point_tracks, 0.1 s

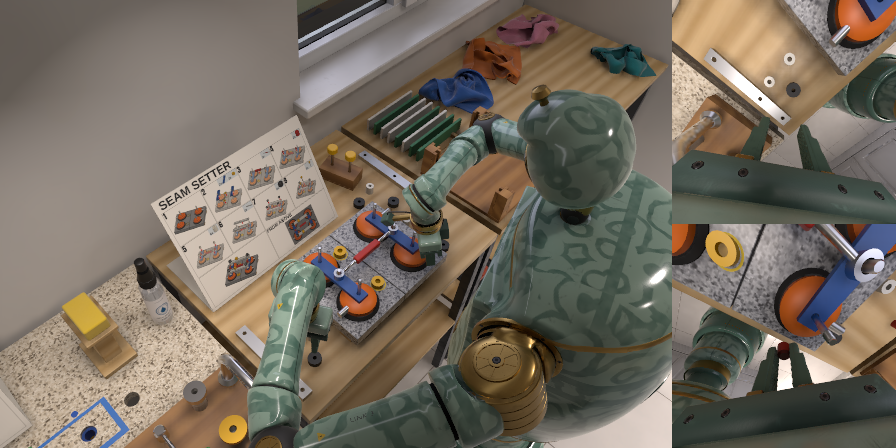R 218 75 1264, 18 62 76, -2 -77 64, 17. L -66 236 1078, -1 65 76, 97 19 -14, 40. Base. Camera 1123, 2 -64 -77
0: (425.9, 223.3, 1.173)
1: (429.9, 261.8, 1.252)
2: (427.8, 249.1, 1.275)
10: (299.5, 310.6, 0.986)
11: (316.3, 345.6, 1.074)
12: (287.3, 339.0, 1.082)
base: (0.000, 0.000, 0.000)

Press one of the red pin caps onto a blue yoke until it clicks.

0: (406.6, 226.0, 1.149)
1: (411.5, 263.9, 1.231)
2: (410.1, 253.7, 1.249)
10: (299.5, 310.7, 0.986)
11: (316.4, 345.6, 1.074)
12: (287.4, 339.0, 1.082)
